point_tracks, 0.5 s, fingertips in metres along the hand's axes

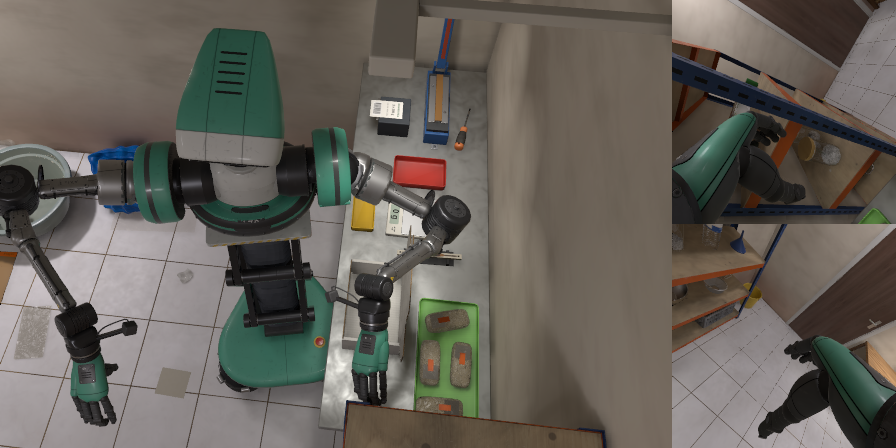R -501 379 1303, 0 49 87, 10 87 -48, 96, tips 15 -12 123, 21 106 124, 4 106 125, -13 107 122, -28 104 102. L 83 341 1267, 30 72 63, 38 -69 61, 74, tips 15 -2 125, 21 -91 126, 4 -91 125, -12 -92 122, -28 -93 108. Base. Camera 1687, 0 -49 -87
0: (91.3, 378.6, 1.199)
1: (113.3, 366.5, 1.331)
2: (108.9, 418.9, 1.275)
3 thumb: (0.015, -0.012, 0.123)
4 index: (0.021, 0.106, 0.124)
5 middle: (0.004, 0.106, 0.125)
6 ring: (-0.013, 0.107, 0.122)
7 little: (-0.028, 0.104, 0.102)
10: (358.1, 347.4, 1.192)
11: (380.5, 361.7, 1.296)
12: (365.7, 398.6, 1.239)
13 thumb: (0.015, -0.002, 0.125)
14 index: (0.021, -0.091, 0.126)
15 middle: (0.004, -0.091, 0.125)
16 ring: (-0.012, -0.092, 0.122)
17 little: (-0.028, -0.093, 0.108)
base: (0.000, 0.000, 0.000)

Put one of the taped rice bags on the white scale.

0: (91.2, 378.5, 1.199)
1: (113.2, 366.4, 1.331)
2: (108.7, 418.7, 1.275)
10: (408.7, 342.0, 1.277)
11: (435.0, 359.5, 1.365)
12: (418.6, 392.7, 1.312)
